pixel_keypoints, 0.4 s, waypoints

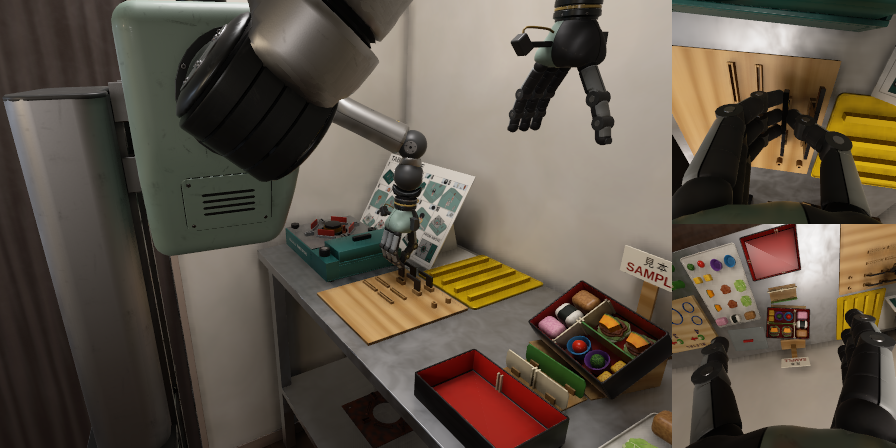R 338 -147 661, 2 94 34, -34 -31 89, 126, tips 0 -75 145, 23 74 147, 0 74 147, -23 74 147. L 172 98 1197, -6 95 30, 88 -9 46, 1, tips 0 10 144, 23 -8 146, 0 -8 146, -23 -7 147. Base. Camera 1432, -3 -94 -34

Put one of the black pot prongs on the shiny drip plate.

R733225500763363500686346500i500500500m500500500r500500500 L559454501556517500553518501t500480490i500511495m500509496r500511495 B500500500
